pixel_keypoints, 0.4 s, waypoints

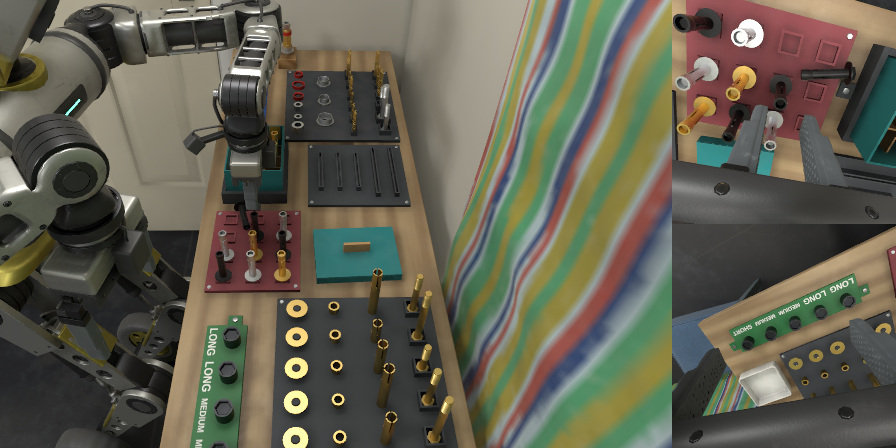R -240 89 604, -4 69 72, 17 -71 68, 110. L -150 -51 961, -4 68 73, -4 -73 68, 30. Base. Camera 777, 4 -69 -72

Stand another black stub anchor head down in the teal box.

R258507500 L411388509418450510415482506 B499500500
